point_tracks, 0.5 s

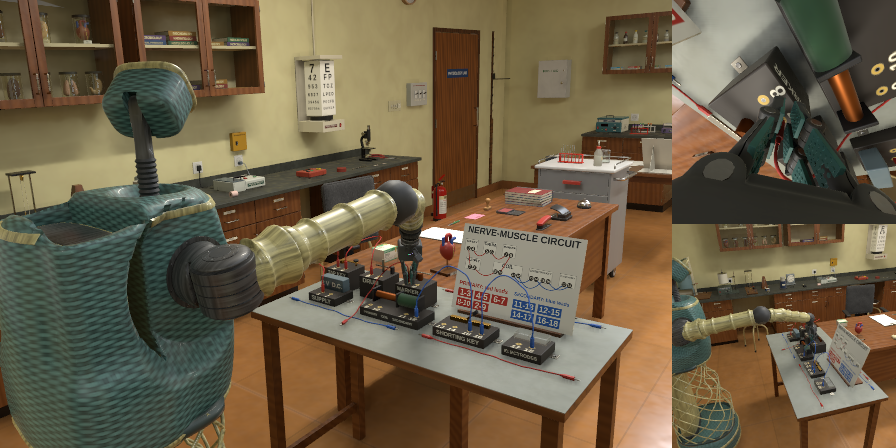R 259 187 2109, 4 85 53, -100 4 2, 10. Base. Camera 817, -4 -97 -24
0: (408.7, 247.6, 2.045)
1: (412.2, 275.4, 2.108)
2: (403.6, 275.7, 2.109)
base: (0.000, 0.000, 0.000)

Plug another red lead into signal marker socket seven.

0: (408.6, 251.3, 2.050)
1: (410.6, 279.3, 2.112)
2: (404.9, 279.5, 2.112)
base: (0.000, 0.000, 0.001)
